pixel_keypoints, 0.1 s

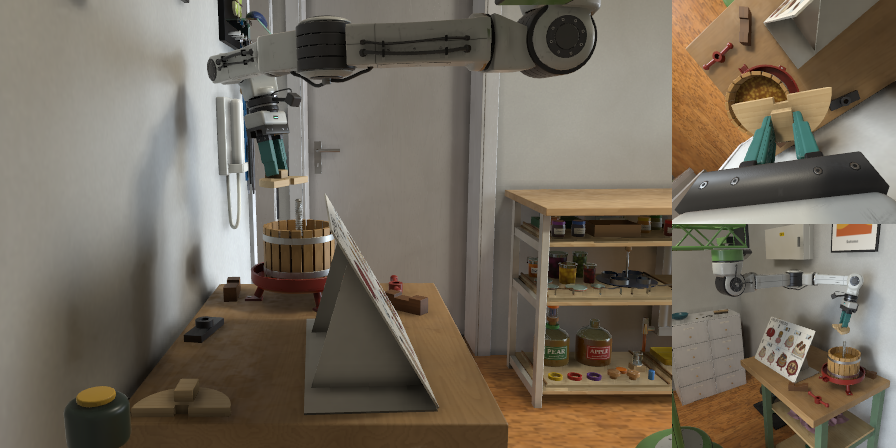R -129 -118 1329, 20 98 7, -45 15 -88, 27. Base. Camera 410, -1 -99 -17

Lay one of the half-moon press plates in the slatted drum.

R429336510443417504440417521 B500500500
